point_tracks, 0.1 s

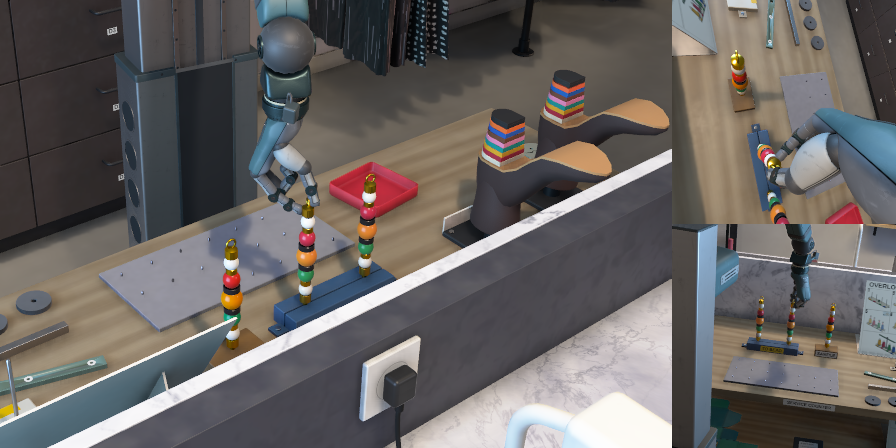R -46 -31 1613, 55 77 32, -80 38 47, 5, tips 15 32 124, 16 59 125, 6 45 63. Base. Camera 1048, 4 -84 -54
0: (254.8, 135.5, 1.575)
1: (309.5, 198.4, 1.607)
2: (296.1, 205.0, 1.619)
3: (0.015, 0.032, 0.124)
4: (0.016, 0.059, 0.125)
5: (0.006, 0.045, 0.063)
base: (0.000, 0.000, 0.000)

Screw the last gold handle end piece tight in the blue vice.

0: (267.1, 126.2, 1.600)
1: (308.3, 199.7, 1.607)
2: (299.7, 202.8, 1.622)
3: (0.020, 0.046, 0.120)
4: (0.017, 0.049, 0.121)
5: (0.006, 0.044, 0.063)
